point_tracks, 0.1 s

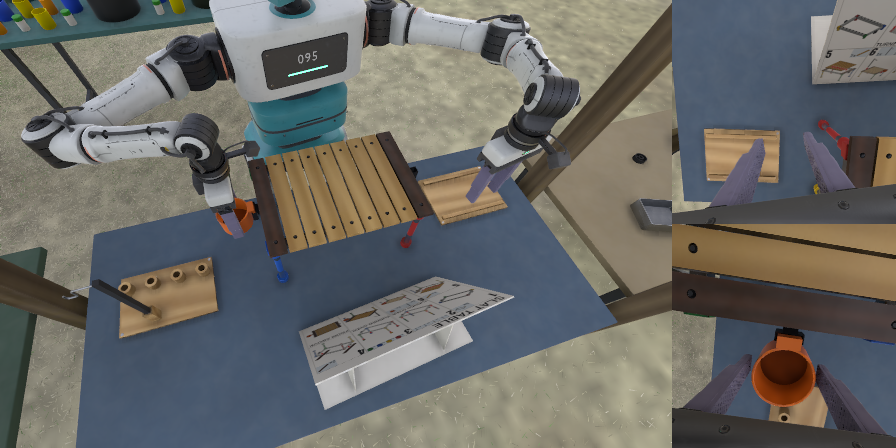R -246 -20 767, -3 50 86, 30 83 -47, 91. L 345 -77 738, -3 51 86, -89 39 -25, 56. Base. Camera 854, 3 -50 -86
0: (219.7, 184.8, 0.663)
1: (230.5, 196.6, 0.793)
2: (237.4, 234.1, 0.740)
10: (507.8, 154.5, 0.635)
11: (469.6, 195.9, 0.729)
12: (494.6, 184.3, 0.748)
base: (0.000, 0.000, 0.000)

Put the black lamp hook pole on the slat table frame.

0: (219.2, 183.8, 0.660)
1: (230.2, 195.9, 0.790)
2: (237.1, 233.5, 0.738)
10: (507.8, 154.5, 0.635)
11: (469.6, 195.9, 0.729)
12: (494.6, 184.2, 0.748)
